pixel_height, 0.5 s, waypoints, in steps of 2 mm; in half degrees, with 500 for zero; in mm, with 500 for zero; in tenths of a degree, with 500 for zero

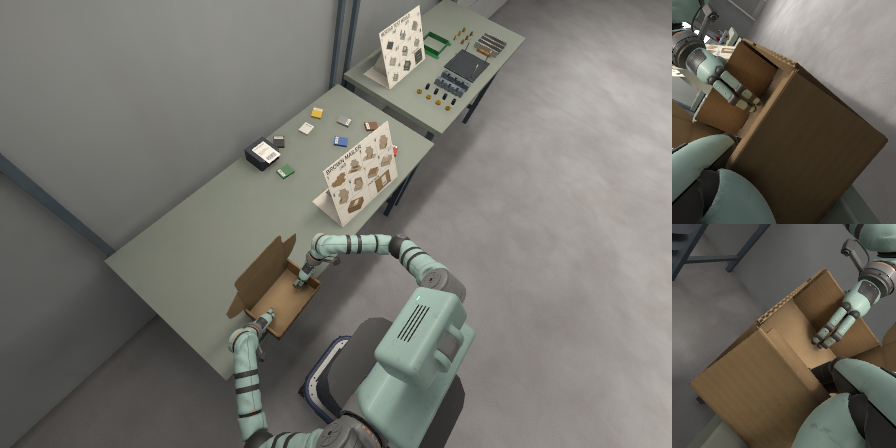R 14 1242 430, -6 100 7, -62 1 -79, 62, tips 13 3 104, 18 76 106, 3 77 106. L -126 1252 255, -12 98 13, -54 4 -84, 61, tips 12 -3 104, 18 -79 105, 4 -74 105. Base. Camera 2045, 10 87 48, 99 -11 0

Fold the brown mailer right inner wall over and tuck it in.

R303278401500500500438t506549487i501469496m501471494 L264323393501500500497t500498500i500501500m500500500 B500500499
